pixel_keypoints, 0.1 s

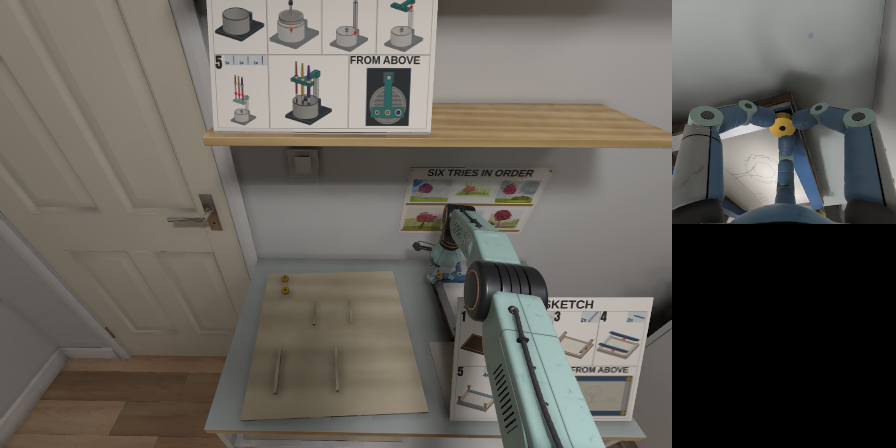R 341 177 950, 0 78 63, 74 -43 52, 19, tips 0 -18 131, 14 10 131, -14 11 131. Base. Camera 771, 0 -78 -63

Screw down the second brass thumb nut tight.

R609540500598580505602576495t500517489i480488483m518482481 B500500500
